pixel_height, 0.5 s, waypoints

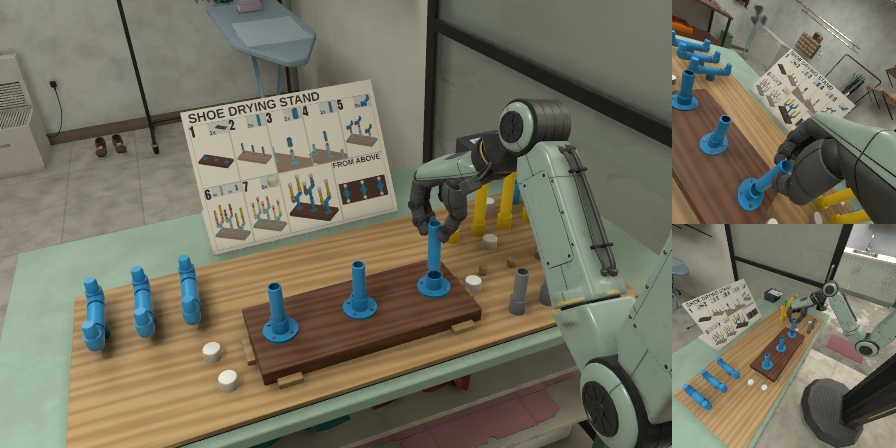R 137 530 771, -5 100 6, -60 -7 79, 12, tips 19 41 148, 31 72 149, 8 71 150, -13 52 67. Base. Camera 695, -3 55 83, 100 6 0

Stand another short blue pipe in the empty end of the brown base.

R437241141500500502488t502519494i498490497m500491496r500499500 B500500500
